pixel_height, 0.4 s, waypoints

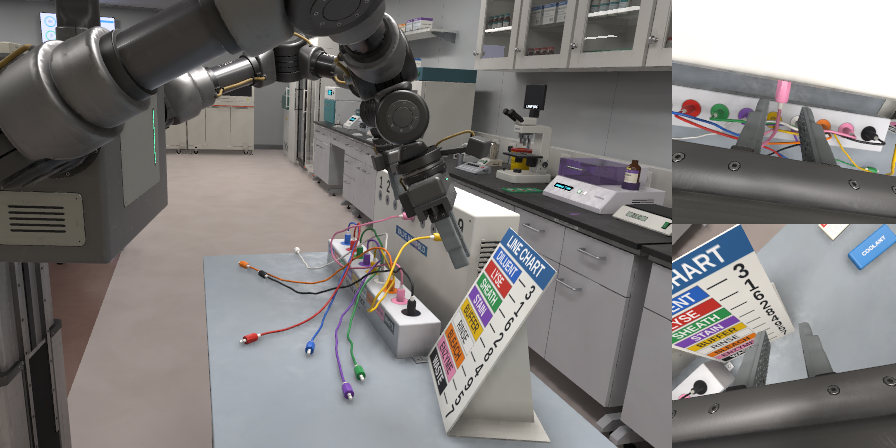R 186 227 724, 45 88 -13, -26 0 -96, 32. L 167 254 1252, 30 95 6, 20 -1 -98, 32. Base. Camera 519, 1 25 97, 100 -5 0

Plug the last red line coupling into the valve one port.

R459253292 L392192275497531499500 B500500500
